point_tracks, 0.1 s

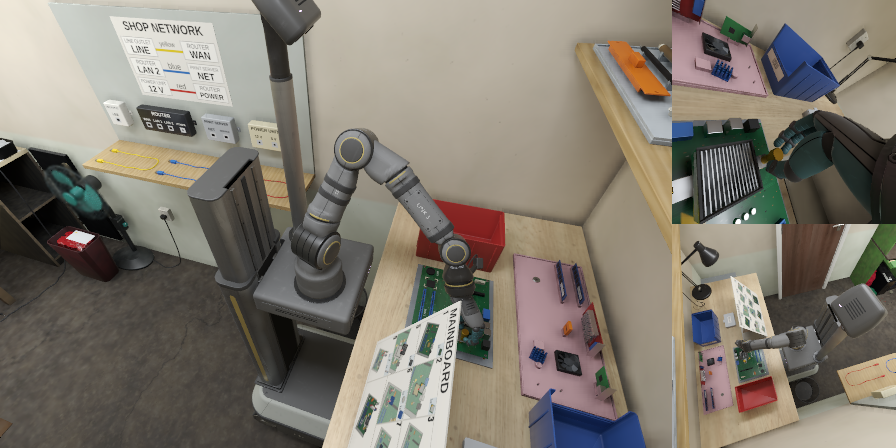R 311 259 824, 2 72 69, 30 66 -69, 19, tips 13 23 105, 20 55 106, 5 55 106. Base. Camera 839, -3 -72 -69
0: (477.8, 303.1, 0.741)
1: (459.8, 323.9, 0.838)
2: (469.0, 338.2, 0.811)
3: (0.013, 0.023, 0.105)
4: (0.020, 0.055, 0.106)
5: (0.005, 0.055, 0.106)
base: (0.000, 0.000, 0.000)

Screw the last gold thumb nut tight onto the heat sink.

0: (477.5, 302.8, 0.742)
1: (459.7, 326.7, 0.833)
2: (469.7, 335.0, 0.816)
3: (0.013, 0.029, 0.105)
4: (0.020, 0.049, 0.106)
5: (0.005, 0.049, 0.106)
